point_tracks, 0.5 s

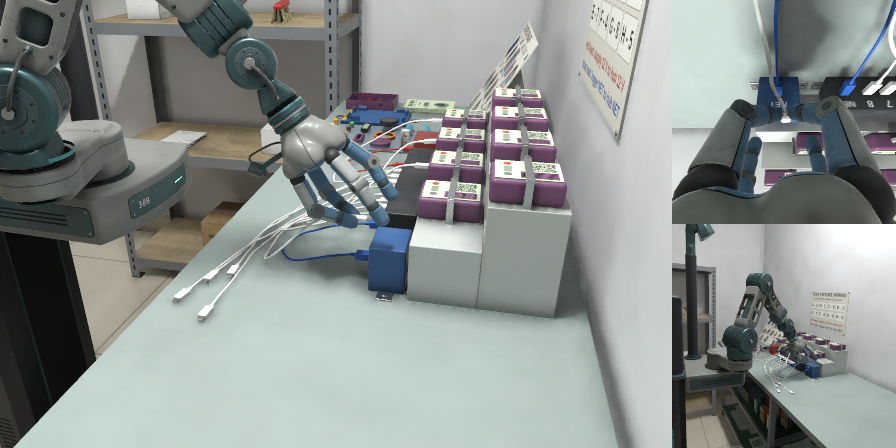R 31 -18 883, 57 79 23, 73 -61 31, 57, tips 0 -15 157, 20 0 156, 0 61 166, -63 0 166. Base. Camera 1276, -1 -90 -44
0: (309.7, 145.7, 0.855)
1: (337.3, 226.8, 0.871)
2: (374.0, 195.5, 0.895)
3: (0.000, -0.015, 0.157)
4: (0.020, 0.000, 0.156)
5: (0.000, 0.061, 0.166)
6: (-0.063, 0.000, 0.166)
base: (0.000, 0.000, 0.000)

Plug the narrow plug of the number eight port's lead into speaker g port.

0: (318.7, 127.6, 0.905)
1: (355.0, 199.0, 0.917)
2: (381.5, 173.5, 0.935)
3: (0.000, 0.001, 0.148)
4: (-0.010, 0.000, 0.137)
5: (0.000, 0.062, 0.166)
